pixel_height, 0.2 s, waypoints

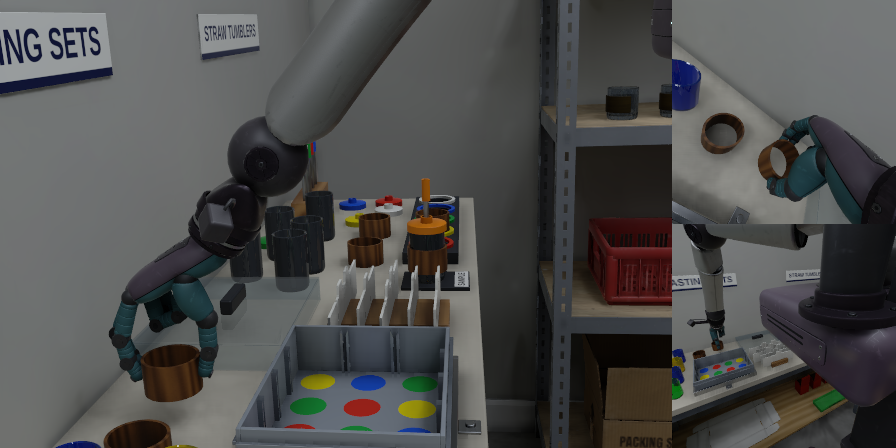R -185 326 725, 0 100 0, -99 0 11, 52, tips 15 11 124, 23 79 125, 6 78 125, -10 41 58, -21 39 52. Base. Camera 385, -1 25 97, 100 5 0

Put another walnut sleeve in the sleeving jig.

R185297121501504499485t500516498i499493499m500492498r499501498l500501500 B500500500
